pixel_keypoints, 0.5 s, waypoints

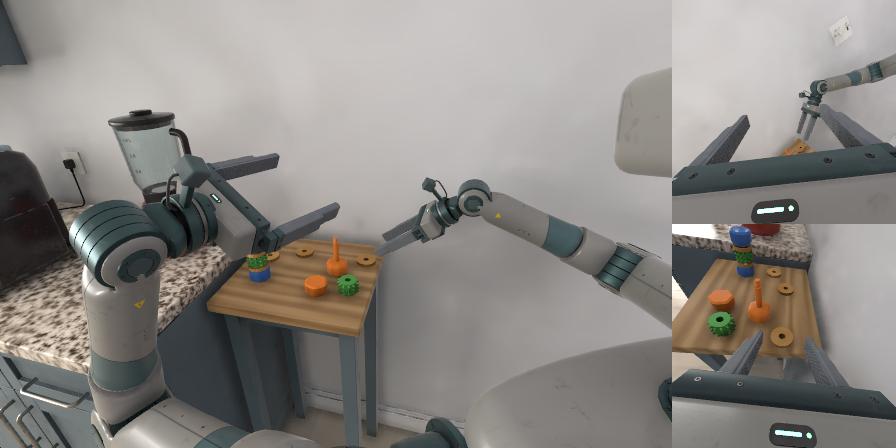R 130 53 920, -72 44 54, 36 -43 83, 74. L -57 -60 532, 63 -31 71, 71 60 -36, 128. Base. Camera 1388, -5 -90 -44

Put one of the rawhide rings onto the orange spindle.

R565522542525561541535536538 L399473500496483500433403500 B500500500
